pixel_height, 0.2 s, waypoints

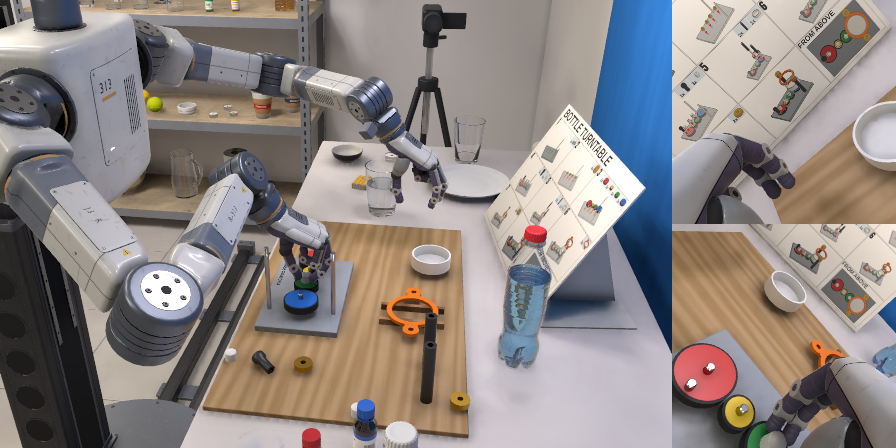R -54 622 1004, 0 100 0, 99 0 17, 10, tips 15 33 124, 23 60 125, 6 58 125, -10 42 56, -22 41 51. L 163 586 1232, 0 100 0, -97 0 24, 50, tips 15 -14 124, 24 -80 125, 7 -80 126, -10 -40 66, -21 -39 60. Camera 689, 0 46 89, 100 0 0

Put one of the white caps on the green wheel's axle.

R305272066500502500490t500502499i500499499m500498499r501499500l501500500 L415198103498500500501t500501500i500499500m500499500r500500499l500500500
